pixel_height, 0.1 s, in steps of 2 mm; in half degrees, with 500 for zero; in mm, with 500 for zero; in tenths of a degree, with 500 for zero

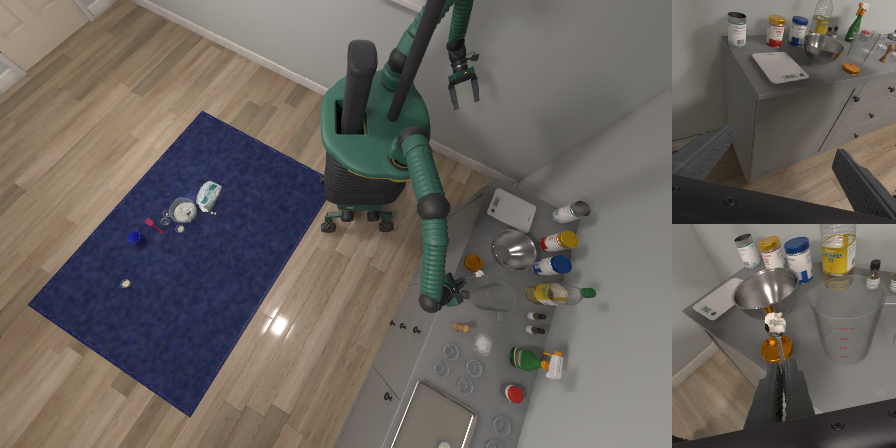R 549 1028 86, 76 58 31, 34 6 -94, 6. L 677 991 927, 37 53 -76, -90 1 -43, 110. Base. Camera 2012, 4 95 29, 100 -4 0

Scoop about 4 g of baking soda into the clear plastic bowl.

R461280492500500500494 L466102511500500500500 B492466462
